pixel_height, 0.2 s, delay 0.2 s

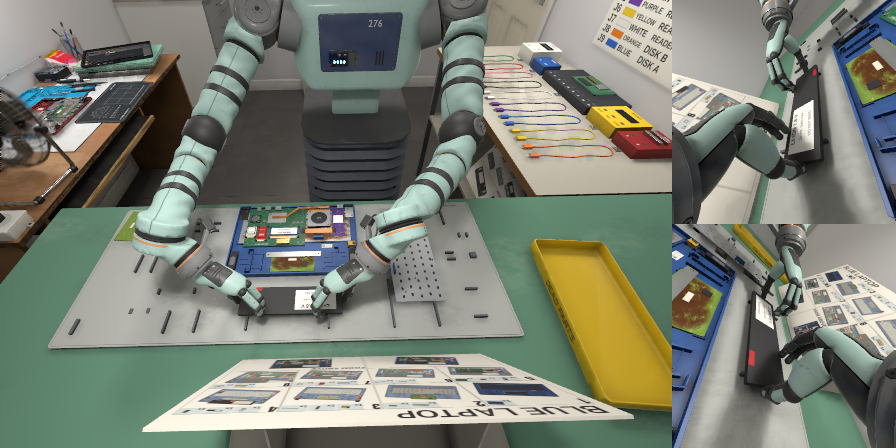R -176 548 300, 18 98 -9, 86 -20 -47, 45, tips 13 10 104, 18 67 105, 3 68 105. L -15 548 302, -17 98 -11, 84 20 51, 44, tips 12 -11 104, 18 -68 105, 3 -68 105. Base. Camera 581, -1 73 68, 100 1 0

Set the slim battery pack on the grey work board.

R248305027500501500485t503507500i500500500m500500500 L331304026500499500485t504493500i500500500m500500500
